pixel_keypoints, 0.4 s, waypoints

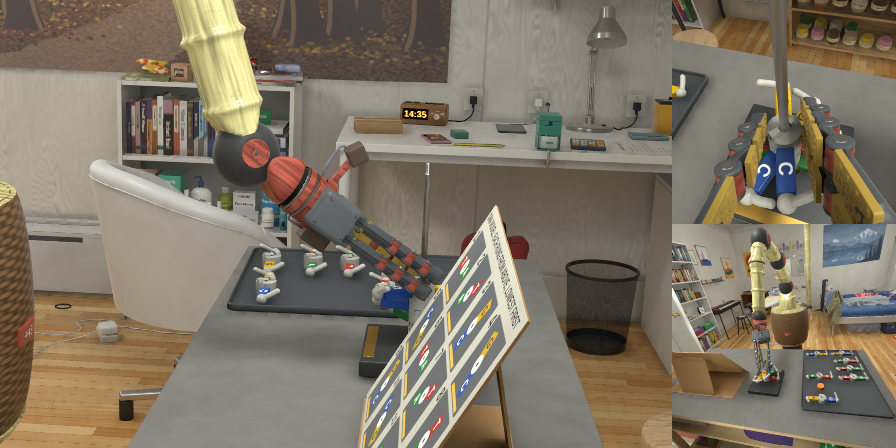R 105 65 1454, 77 54 33, 23 23 -94, 30. Camera 527, 3 -97 -24

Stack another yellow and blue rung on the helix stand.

R510501501572566505587587496
